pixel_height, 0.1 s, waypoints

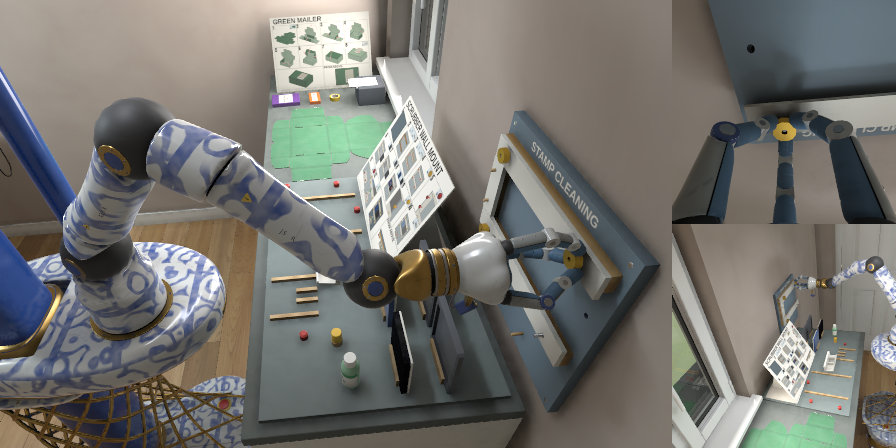R 277 406 364, 100 0 8, -6 -58 81, 18, tips 0 -16 146, 16 6 146, -15 11 146. Base. Camera 801, -3 67 74, 100 4 0

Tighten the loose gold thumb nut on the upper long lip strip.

R566259395531500503486t500522487i471489481m528480479 B500500500
